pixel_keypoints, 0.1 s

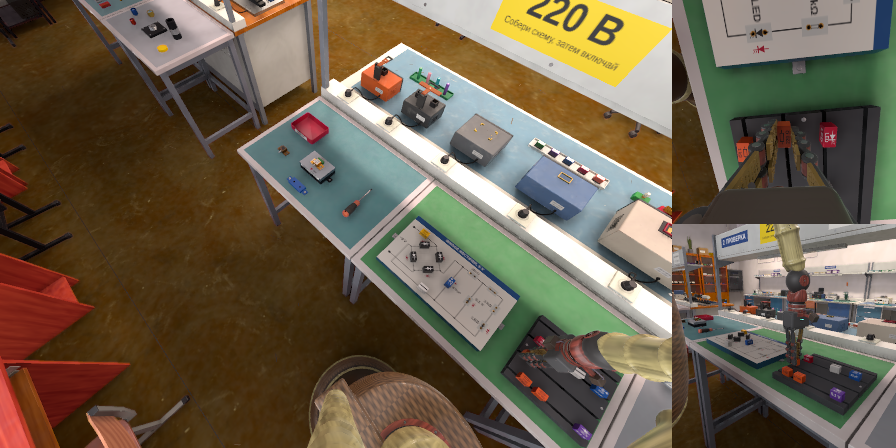R 624 421 902, 0 46 89, 76 -58 30, 19. Base. Camera 1054, 0 -45 -89

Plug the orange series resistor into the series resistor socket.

R727691464698697471701690465 B500500500
